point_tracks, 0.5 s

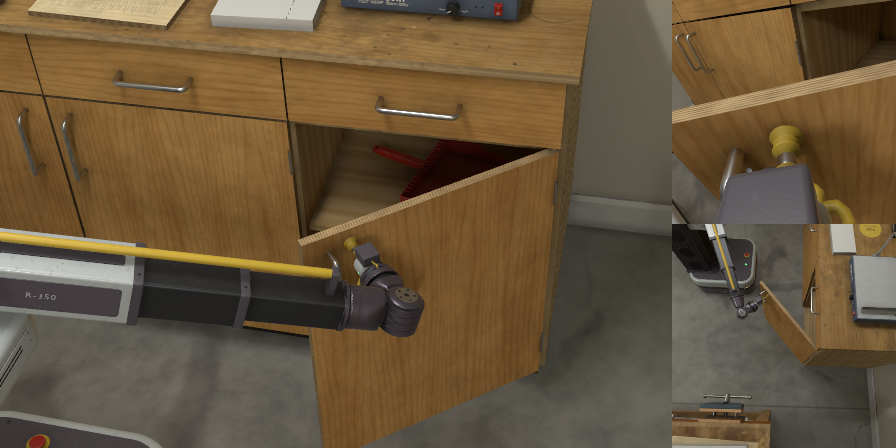R 25 34 1942, -43 -58 70, 90 -33 28, 40. Camera 2012, -6 -74 -67
0: (379.8, 283.7, 1.859)
1: (333.7, 247.6, 1.934)
2: (364.1, 236.4, 1.951)

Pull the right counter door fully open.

0: (383.9, 266.0, 1.808)
1: (339.2, 246.6, 1.902)
2: (370.0, 235.0, 1.919)
